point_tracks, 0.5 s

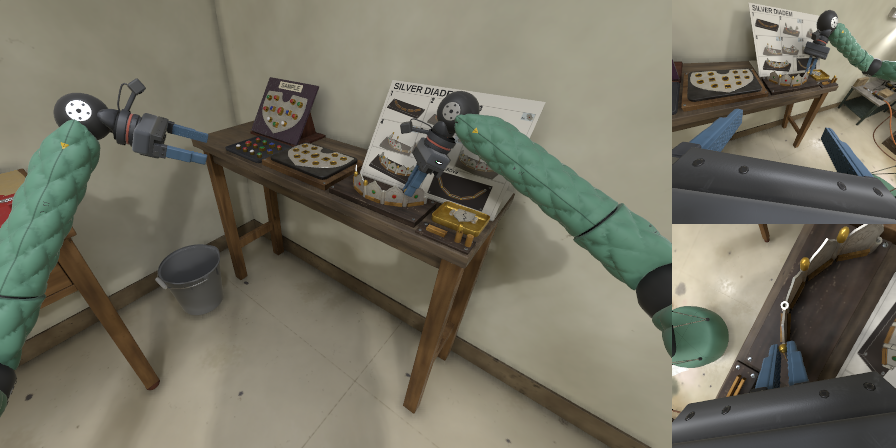R 188 -89 789, -39 75 53, 0 -57 82, 11. L -300 -171 686, 87 16 46, 29 58 -76, 110. Camera 449, 0 -82 -58
0: (434.3, 147.0, 0.726)
1: (409.4, 191.4, 0.777)
2: (407.0, 185.6, 0.802)
10: (137.4, 130.2, 0.630)
11: (199.2, 158.5, 0.636)
12: (201.4, 135.3, 0.735)

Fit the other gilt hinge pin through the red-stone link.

0: (435.1, 144.4, 0.722)
1: (410.7, 190.9, 0.765)
2: (407.0, 181.9, 0.805)
10: (137.4, 130.2, 0.630)
11: (199.3, 158.6, 0.637)
12: (201.4, 135.3, 0.735)
